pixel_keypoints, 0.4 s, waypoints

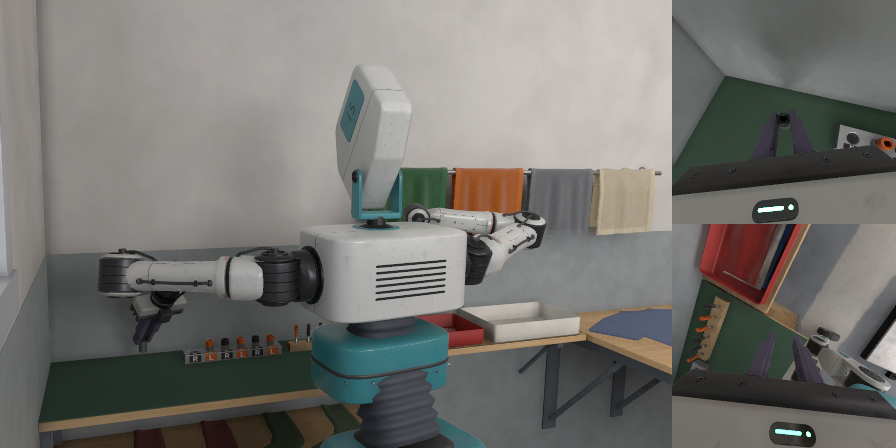R 193 228 1713, -7 96 25, 65 24 -72, 34. L -522 307 1679, -47 69 55, 71 -7 70, 21. Base. Camera 609, 2 -99 -13

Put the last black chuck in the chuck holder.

R573560500 L352623522348662522341662534
